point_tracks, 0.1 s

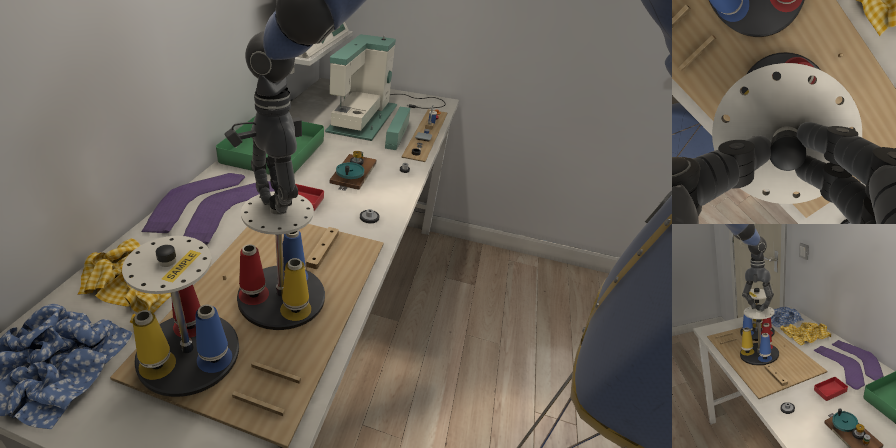R -111 -49 886, -3 81 59, -45 -54 71, 19, tips 0 -21 176, 15 20 177, -15 21 178. Base. Camera 1503, 4 -81 -58
0: (273.6, 139.4, 0.815)
1: (280.1, 202.2, 0.872)
2: (272.9, 192.1, 0.900)
3: (0.000, -0.021, 0.176)
4: (0.015, 0.020, 0.177)
5: (-0.015, 0.021, 0.178)
base: (0.000, 0.000, 0.000)

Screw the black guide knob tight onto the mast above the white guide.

0: (272.9, 139.0, 0.814)
1: (277.3, 200.2, 0.876)
2: (274.6, 193.7, 0.893)
3: (0.000, -0.012, 0.173)
4: (0.015, 0.014, 0.176)
5: (-0.015, 0.013, 0.175)
